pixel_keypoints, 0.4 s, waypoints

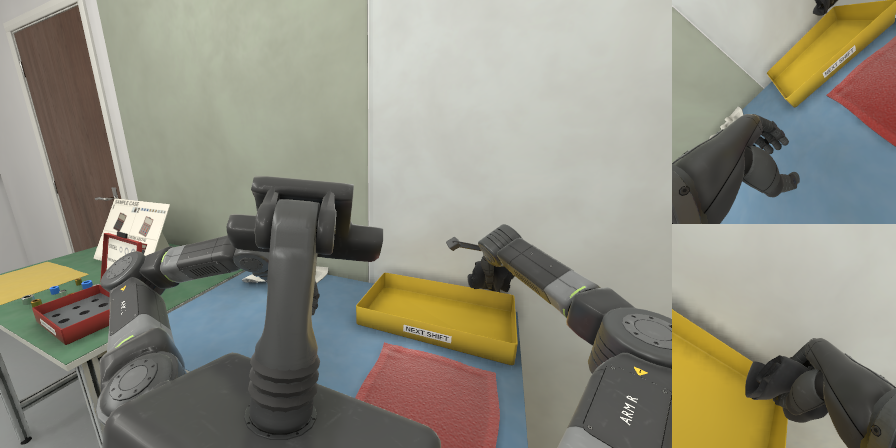R 424 150 859, 17 83 52, 42 -54 73, 9, tips 11 27 125, 21 51 126, 4 51 126, -13 48 122, -28 89 109. L -77 210 710, 2 96 27, -53 24 -81, 44, tips 15 -17 124, 21 -76 125, 4 -77 125, -13 -77 122, -27 -79 110. Base. Camera 523, -3 -96 -27

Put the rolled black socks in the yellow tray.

R653527503649582505650575498t504514497i499494498m500495498r500499499l500501499 L462563503457644506472626498t500500499i500499500m500500500r500500500l500501500 B500482497
